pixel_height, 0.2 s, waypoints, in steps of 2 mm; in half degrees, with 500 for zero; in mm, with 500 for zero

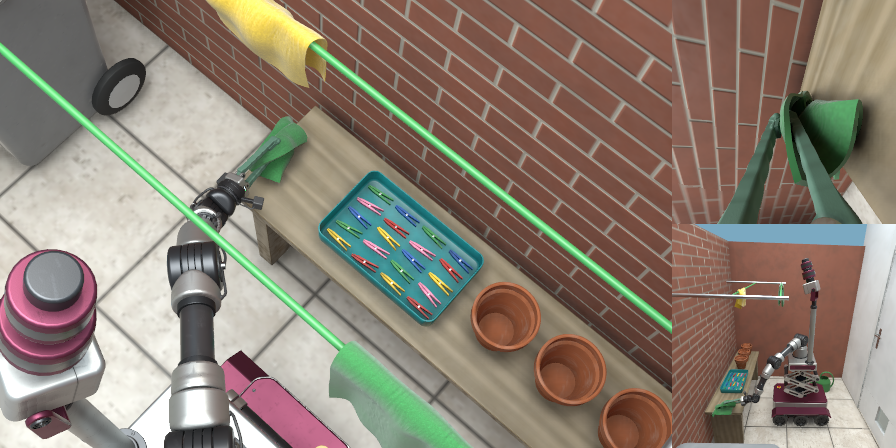R -110 2079 1004, 57 16 80, 21 92 -34, 2. Camera 2602, 2 93 36, 100 -2 0

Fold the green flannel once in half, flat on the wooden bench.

R271135276492495497498
